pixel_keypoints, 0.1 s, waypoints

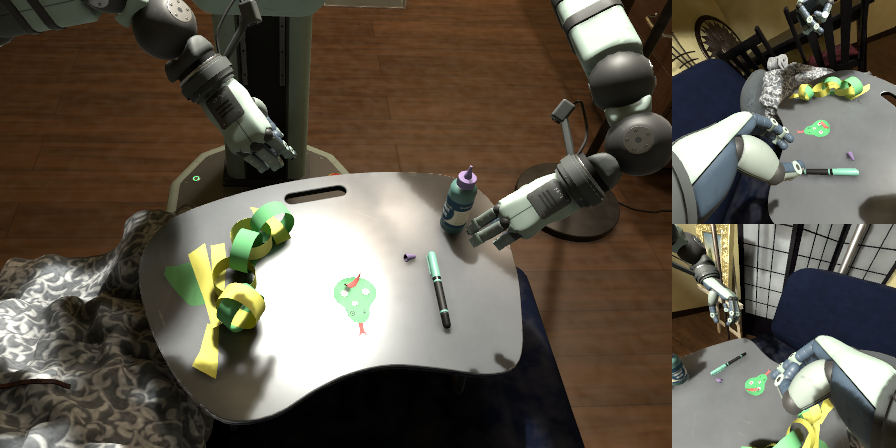R -60 -88 725, 52 40 75, 32 72 -61, 0, tips 18 37 67, 15 40 104, 6 36 63, -9 34 56. L 196 6 754, -32 38 86, 79 -39 47, 26, tips 13 -20 104, 20 -58 105, 6 -59 105, -8 -34 55. Camera 932, 7 -65 -75

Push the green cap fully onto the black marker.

R388313500t501501501i500499500m500500500r500499500 L731438476672476482649505476t500501500i500501500m500500500r500500500
